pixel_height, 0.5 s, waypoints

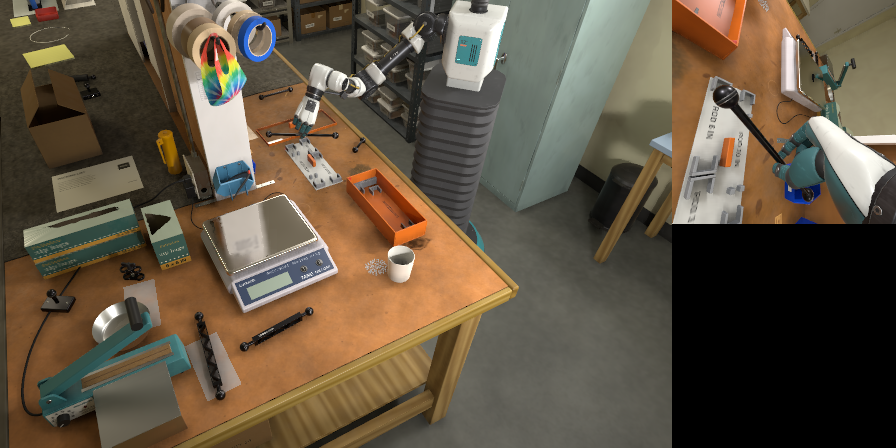R -125 978 1511, -38 92 11, -11 8 -99, 0, tips 16 35 125, 16 56 126, 6 44 66, -10 41 59, -22 40 53. Base. Camera 1120, 0 69 72, 100 0 0

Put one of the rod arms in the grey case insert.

R302142111505563500500t501506499i501493498m500500501r500500500l500500500 B500500500
